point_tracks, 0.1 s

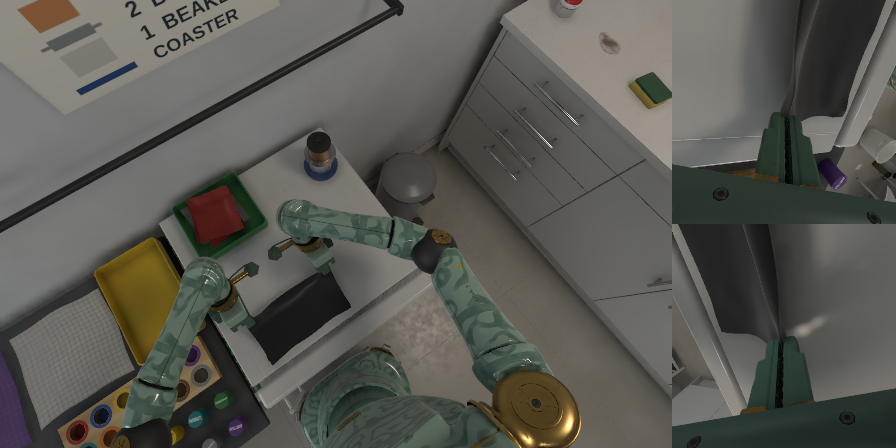R -30 112 899, 24 60 76, -52 -58 62, 2. L -212 235 858, 24 60 76, 53 58 -62, 2. Base. Camera 1795, 0 -31 -95
0: (309.0, 240.6, 0.808)
1: (325.3, 269.9, 0.893)
2: (320.9, 264.1, 0.906)
10: (224.1, 298.2, 0.766)
11: (249.5, 323.3, 0.851)
12: (246.1, 316.4, 0.865)
base: (0.000, 0.000, 0.000)

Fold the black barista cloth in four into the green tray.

0: (304.2, 235.1, 0.834)
1: (321.5, 265.2, 0.915)
2: (317.8, 260.4, 0.928)
10: (221.3, 290.3, 0.791)
11: (247.0, 316.8, 0.873)
12: (244.2, 311.0, 0.886)
